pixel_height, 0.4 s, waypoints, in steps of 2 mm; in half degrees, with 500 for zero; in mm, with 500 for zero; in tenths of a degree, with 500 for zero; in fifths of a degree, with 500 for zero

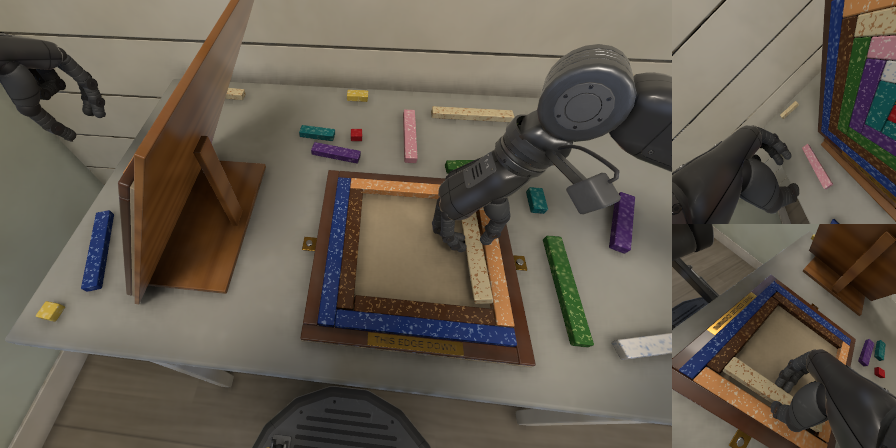R 191 405 233, 33 94 -12, -94 34 8, 18, tips 16 31 124, 24 64 125, 7 64 125, -10 43 56, -22 42 51. L -360 286 361, 0 100 1, -28 1 -96, 34, tips 15 -22 125, 24 -72 126, 6 -72 126, -10 -40 66, -21 -38 59. Base. Head 6 47. Camera 1240, -1 84 54, 100 2 0

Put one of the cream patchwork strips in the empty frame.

R470241414510500499485t501510497i499495499m499496499r500499500l500500500 L078118477t500500500i500500500r500500499l501500499 B500500500
